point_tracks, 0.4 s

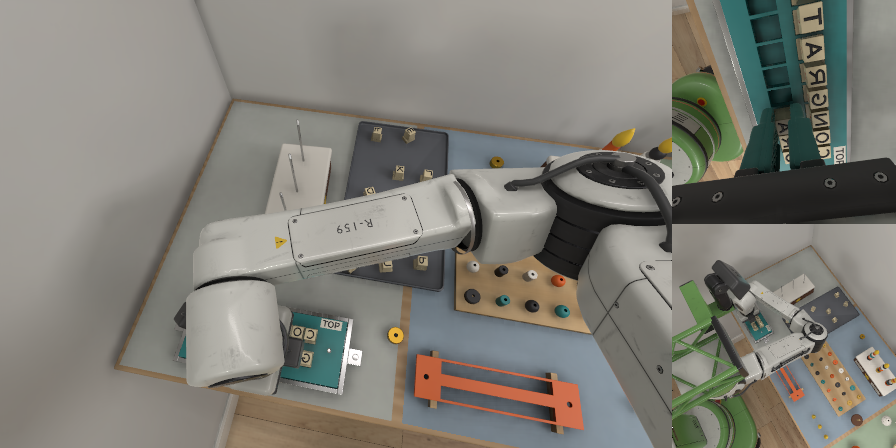R -89 190 468, -2 43 90, 17 -89 43, 15. Base. Head 11 64. Camera 1350, 0 -43 -90
0: (259.0, 344.6, 0.360)
1: (272.3, 364.0, 0.461)
2: (278.2, 339.0, 0.476)
base: (0.000, 0.000, 0.000)
head: (0.190, 1.122)

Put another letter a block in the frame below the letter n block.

0: (259.4, 344.7, 0.362)
1: (271.2, 369.5, 0.460)
2: (279.6, 333.9, 0.481)
head: (0.193, 1.120)
